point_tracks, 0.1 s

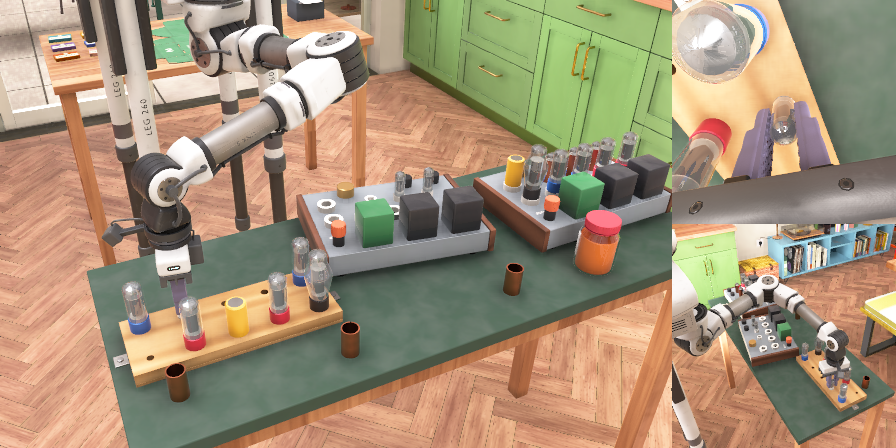R -250 125 1058, 1 84 54, -26 -52 81, 19. Base. Camera 729, -1 -84 -54
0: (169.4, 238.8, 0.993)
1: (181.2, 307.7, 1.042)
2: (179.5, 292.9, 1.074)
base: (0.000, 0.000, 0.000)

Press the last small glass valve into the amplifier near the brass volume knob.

0: (169.3, 230.4, 0.986)
1: (180.7, 296.5, 1.043)
2: (179.9, 288.9, 1.059)
